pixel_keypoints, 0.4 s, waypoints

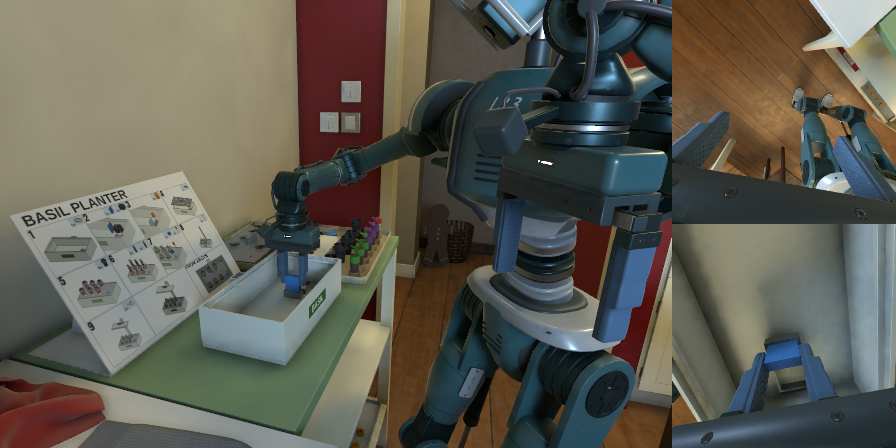R -95 121 912, -1 95 30, -94 -11 32, 33. L 181 53 347, 0 95 31, -25 -30 92, 110. Base. Camera 447, 0 -95 -30

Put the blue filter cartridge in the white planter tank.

R456507504467586503448581501 L735379507662550503777651503 B500500500
